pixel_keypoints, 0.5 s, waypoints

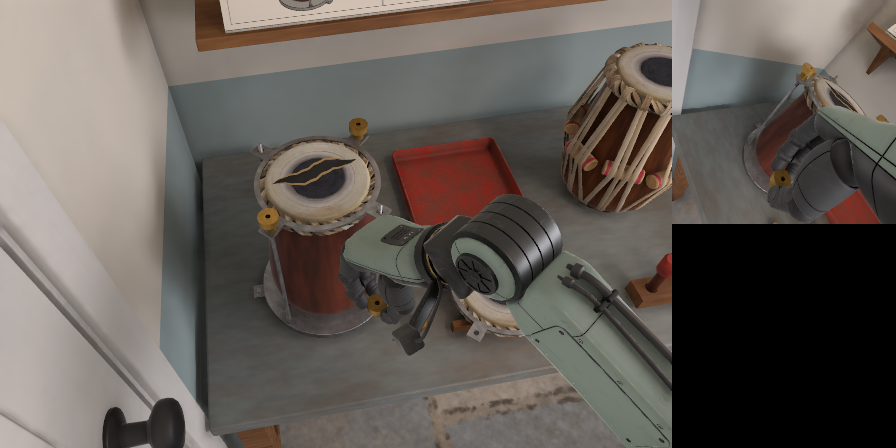R 52 99 675, 3 62 79, -65 -58 48, 17, tips 19 37 148, 31 72 150, 8 74 149, -13 52 67. Base. Camera 795, -3 -61 -79

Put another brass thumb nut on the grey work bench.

R539619661540689646534669636t502518494i498491497m500493497r500499500 B500500500
